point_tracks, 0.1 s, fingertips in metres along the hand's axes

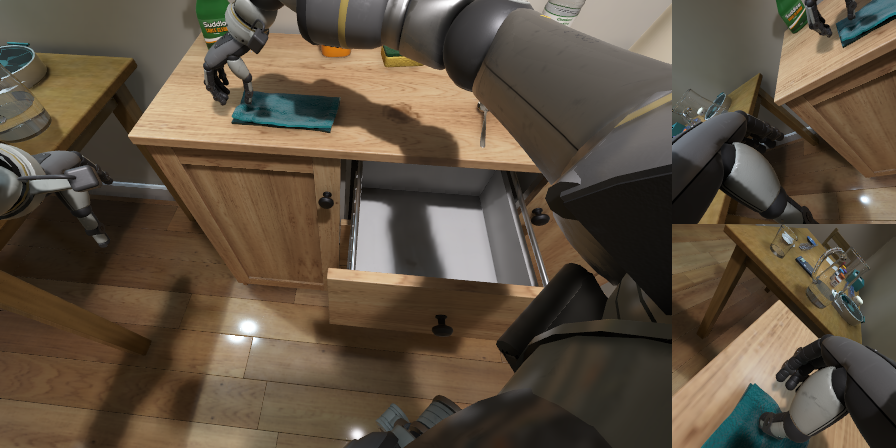R -187 -233 563, 3 55 83, -100 -4 7, 34, tips 13 16 104, 18 63 105, 3 63 105, -10 62 102, -24 64 92. L -301 -21 392, -2 52 85, 37 80 -48, 81, tips 13 10 103, 18 -89 104, 3 -89 105, -11 -90 102, -24 -88 86. Camera 1185, 0 -55 -83
0: (209.7, 26.2, 0.464)
1: (248.3, 97.2, 0.562)
2: (219.9, 96.8, 0.565)
3 thumb: (0.013, 0.016, 0.104)
4 index: (0.018, 0.063, 0.105)
5 middle: (0.003, 0.063, 0.105)
6 ring: (-0.010, 0.062, 0.102)
7 little: (-0.024, 0.064, 0.092)
10: (19.9, 134.7, 0.289)
11: (100.8, 238.6, 0.367)
12: (100.9, 178.0, 0.416)
13 thumb: (0.013, 0.010, 0.103)
14 index: (0.018, -0.089, 0.104)
15 middle: (0.003, -0.089, 0.105)
16 ring: (-0.011, -0.090, 0.102)
17 little: (-0.024, -0.088, 0.086)

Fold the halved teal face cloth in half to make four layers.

0: (214.9, 14.7, 0.467)
1: (250.7, 88.0, 0.564)
2: (222.8, 86.3, 0.568)
10: (19.9, 134.8, 0.289)
11: (100.8, 238.6, 0.368)
12: (101.0, 178.1, 0.416)
